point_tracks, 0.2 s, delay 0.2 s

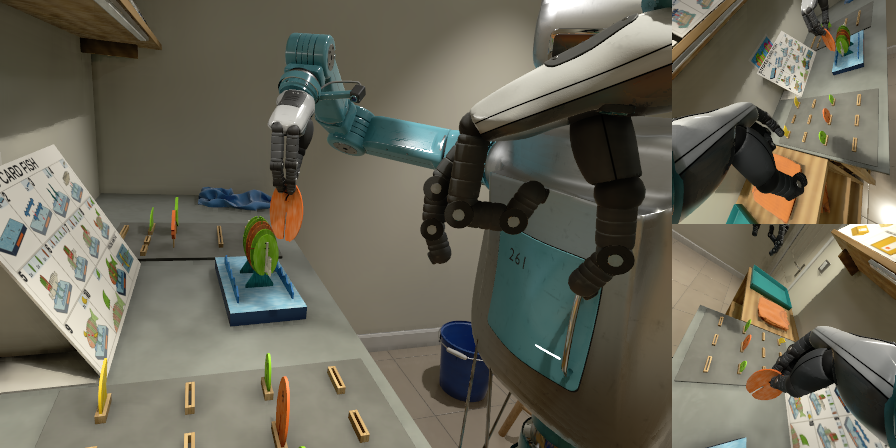R -71 -60 623, -11 97 22, -22 19 -96, 0, tips 15 37 124, 23 54 125, 7 51 126. L 103 23 254, -10 95 28, 92 20 -35, 44, tips 15 -6 121, 15 -87 122, 6 -44 74. Base. Camera 399, 9 -96 -28
0: (294.4, 98.1, 0.596)
1: (289.1, 181.8, 0.633)
2: (284.7, 183.1, 0.613)
3: (0.015, 0.037, 0.124)
4: (0.023, 0.054, 0.125)
5: (0.007, 0.051, 0.126)
10: (555.8, 47.4, 0.221)
11: (566.4, 274.4, 0.243)
12: (452.9, 249.9, 0.266)
13: (0.015, -0.006, 0.121)
14: (0.015, -0.087, 0.122)
15: (0.006, -0.044, 0.074)
base: (0.000, 0.000, 0.000)

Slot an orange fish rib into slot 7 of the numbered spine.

0: (278.5, 92.6, 0.678)
1: (274.4, 167.0, 0.714)
2: (272.8, 168.1, 0.695)
3: (0.016, 0.042, 0.123)
4: (0.023, 0.052, 0.125)
5: (0.006, 0.048, 0.124)
10: (555.7, 46.9, 0.221)
11: (566.6, 273.8, 0.243)
12: (453.0, 249.4, 0.266)
13: (0.015, -0.007, 0.121)
15: (0.006, -0.044, 0.073)
